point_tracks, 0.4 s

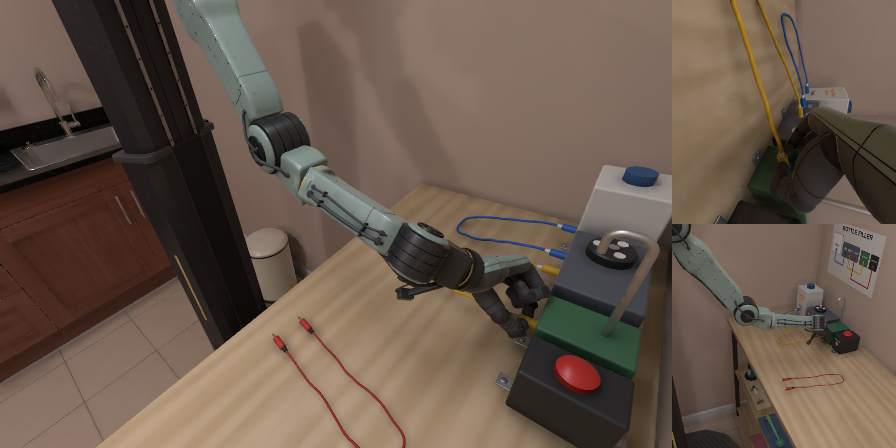R 330 167 543, 63 78 -3, 63 -48 60, 2, tips 24 41 128, 24 70 131, 8 54 75, -14 51 67. Base. Camera 520, -9 -83 -56
0: (485.1, 266.7, 0.547)
1: (529.1, 326.9, 0.536)
2: (532.7, 318.1, 0.550)
3: (0.024, 0.041, 0.128)
4: (0.024, 0.070, 0.131)
5: (0.008, 0.054, 0.075)
6: (-0.014, 0.051, 0.067)
base: (0.000, 0.000, 0.000)

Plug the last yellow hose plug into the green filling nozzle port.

0: (486.9, 267.7, 0.545)
1: (531.5, 327.8, 0.534)
2: (534.7, 319.8, 0.546)
3: (0.025, 0.061, 0.118)
4: (0.028, 0.051, 0.120)
5: (0.008, 0.054, 0.076)
